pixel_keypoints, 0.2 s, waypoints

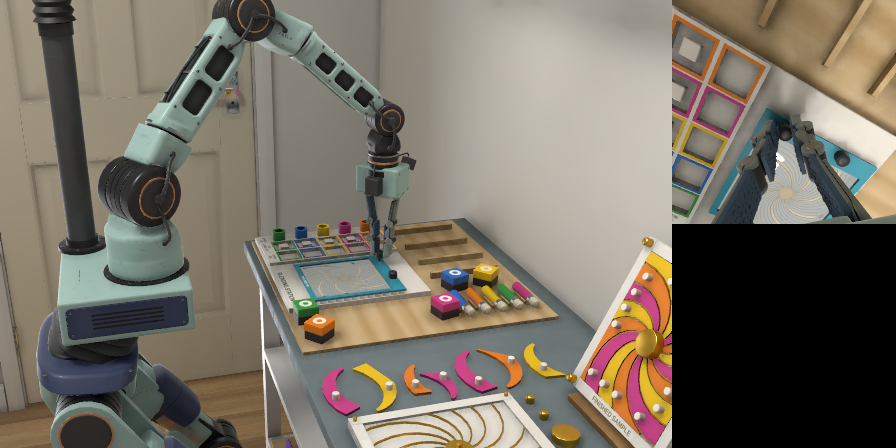R 96 46 1746, 0 93 37, 87 18 -46, 17. Base. Camera 747, 0 -93 -37

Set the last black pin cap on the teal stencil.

R545456501537532500551536502
